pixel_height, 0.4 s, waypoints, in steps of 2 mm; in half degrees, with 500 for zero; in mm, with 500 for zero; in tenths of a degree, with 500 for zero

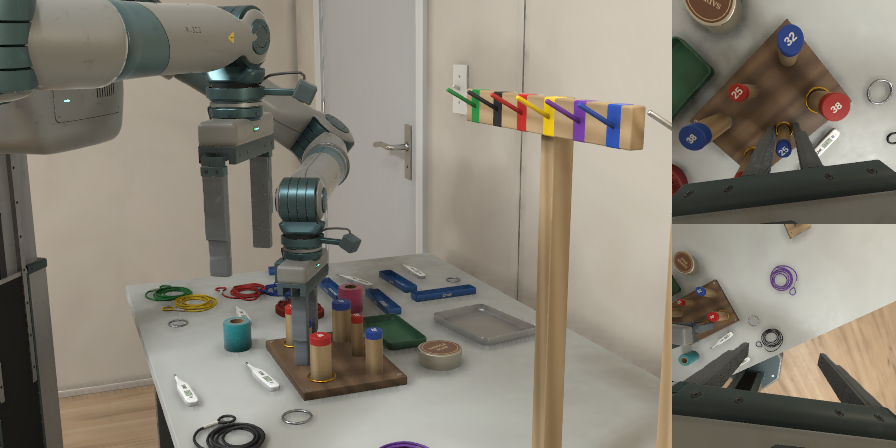R -120 257 1007, 0 100 0, -27 0 -96, 128. L -60 510 1313, 0 100 0, -26 0 -96, 32. Base. Camera 1317, 0 22 98, 100 2 0

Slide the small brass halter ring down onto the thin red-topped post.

R242250530500500500500 L306349406500500500494
